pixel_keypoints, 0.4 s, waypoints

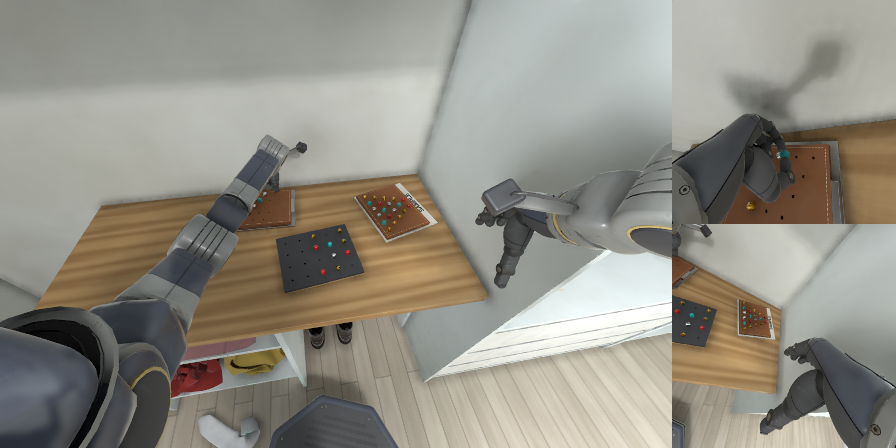R 247 36 397, 0 66 75, 18 -74 65, 96, tips 15 -12 123, 21 106 124, 4 106 125, -13 107 122, -28 104 102. L -218 -120 867, 1 67 75, 61 59 -53, 2, tips 18 -34 106, 20 -57 108, 7 -45 63, -10 -42 56, -22 -42 51. Base. Camera 620, 0 -66 -75

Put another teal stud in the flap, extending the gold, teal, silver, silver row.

R700446500663581499647493500 L429407517436451520436449513t501490495i501510495m500500500r500500500l501501501 B500500500
